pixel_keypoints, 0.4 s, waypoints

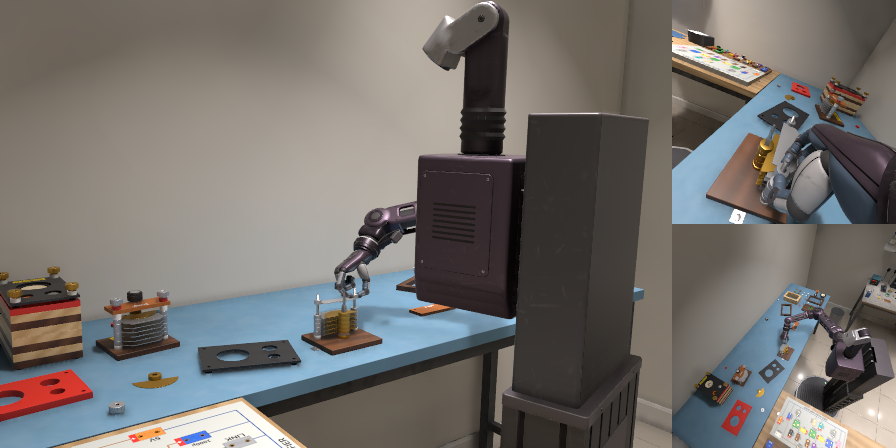R 40 169 1374, 9 98 -20, -89 -1 -45, 5, tips 15 26 91, 15 50 92, 5 37 53, -8 35 48, -17 33 46. Base. Camera 455, 1 -99 -15

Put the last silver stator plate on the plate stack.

R516536490520615500513615502t501507497i501494497m500500500r500500500l501500500 B500500500
